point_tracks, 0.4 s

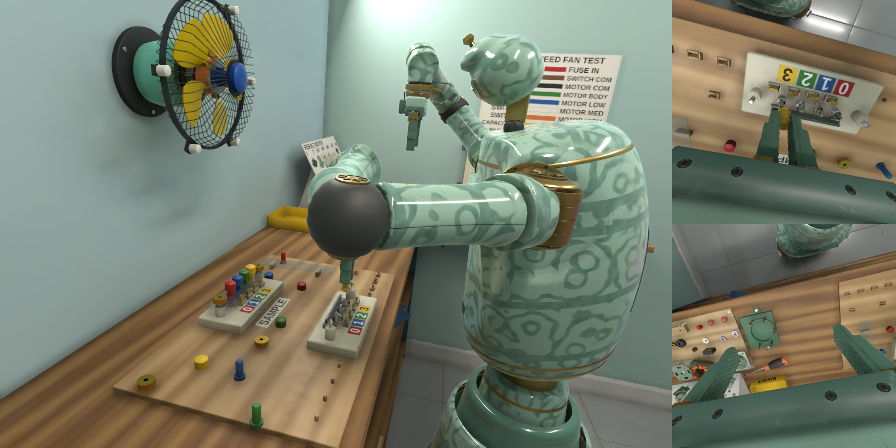R 207 -216 1091, -6 95 29, -26 27 -93, 110. L 21 101 789, -7 95 30, -26 27 -93, 11. Base. Camera 426, 6 -95 -30
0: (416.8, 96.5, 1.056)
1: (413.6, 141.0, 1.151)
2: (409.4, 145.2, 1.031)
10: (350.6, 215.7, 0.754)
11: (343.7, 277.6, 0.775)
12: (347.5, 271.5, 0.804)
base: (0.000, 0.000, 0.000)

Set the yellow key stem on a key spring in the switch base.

0: (416.9, 96.4, 1.055)
1: (413.6, 140.9, 1.151)
2: (409.5, 145.1, 1.030)
10: (353.2, 216.9, 0.757)
11: (347.0, 277.4, 0.784)
12: (349.4, 273.3, 0.803)
